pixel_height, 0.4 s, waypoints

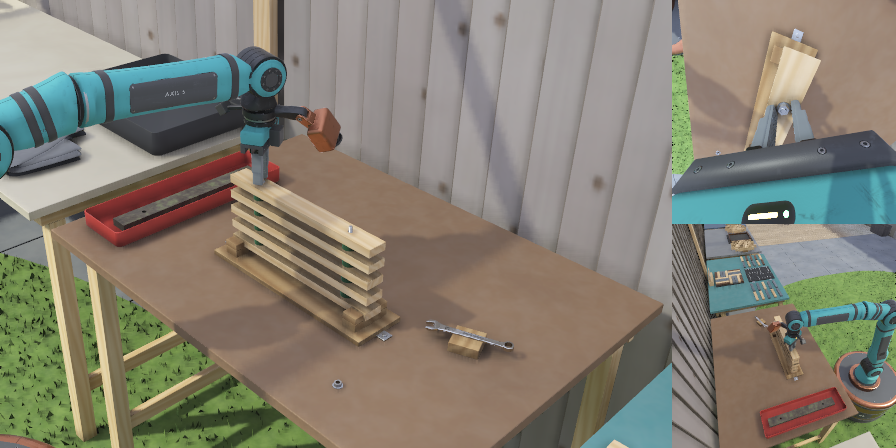R -130 843 1601, -1 100 0, 23 0 97, 21. Camera 1052, 2 51 86, 100 -3 0

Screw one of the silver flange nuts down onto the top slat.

R260174209501387500500
